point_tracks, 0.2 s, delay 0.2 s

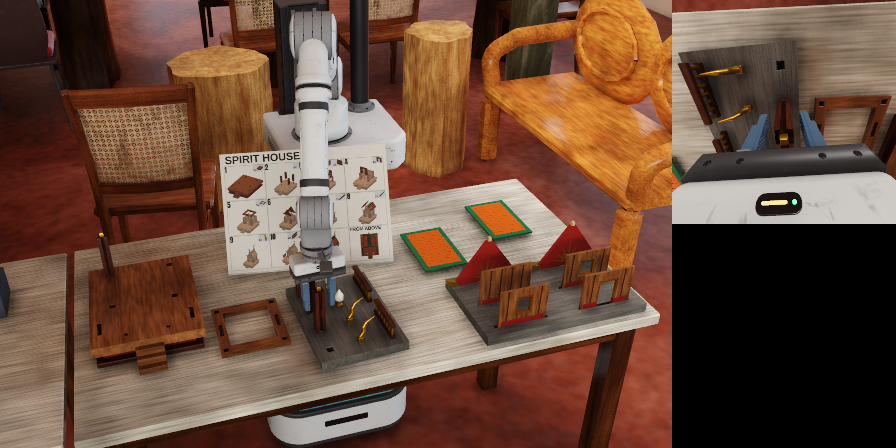R -37 168 1650, 2 86 52, -94 19 -27, 44. Base. Camera 1105, -2 -85 -52
0: (316.0, 254.2, 1.588)
1: (332.0, 297.3, 1.659)
2: (303.8, 303.7, 1.642)
base: (0.000, 0.000, 0.000)

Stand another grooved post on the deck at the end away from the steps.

0: (315.6, 254.3, 1.589)
1: (322.2, 299.5, 1.654)
2: (313.0, 301.6, 1.648)
